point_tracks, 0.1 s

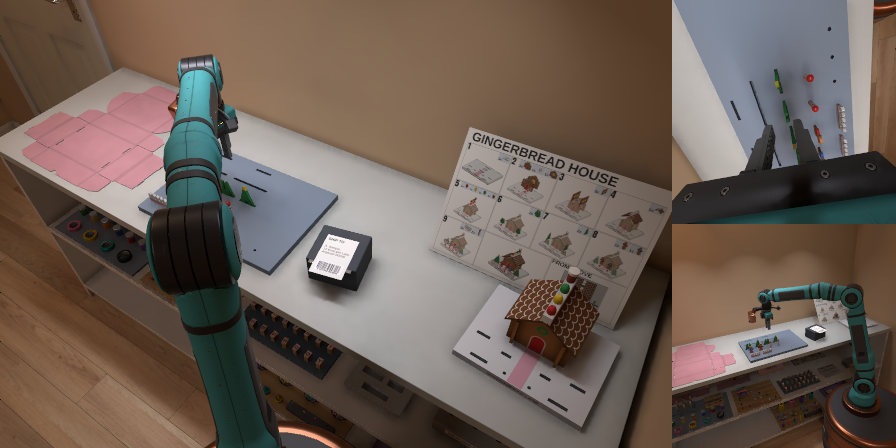R -282 -167 1303, 6 69 72, -56 62 -56, 27. Camera 959, -5 -69 -72
0: (210.6, 115.1, 1.217)
1: (227.8, 150.7, 1.316)
2: (215.1, 161.0, 1.290)

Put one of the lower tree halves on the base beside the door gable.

0: (209.6, 132.1, 1.263)
1: (225.9, 165.1, 1.363)
2: (213.9, 175.4, 1.336)
